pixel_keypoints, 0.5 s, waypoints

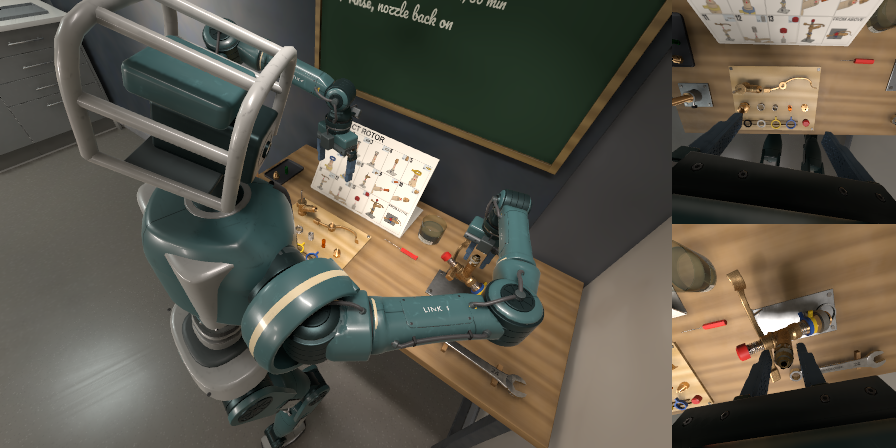R 382 97 860, -7 67 74, 78 49 -38, 35. L -4 -166 902, -7 68 73, 65 59 -48, 110. Base. Camera 850, 7 -68 -73

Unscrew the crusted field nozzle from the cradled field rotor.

R657508500631540507644563492 L501357500 B500500500
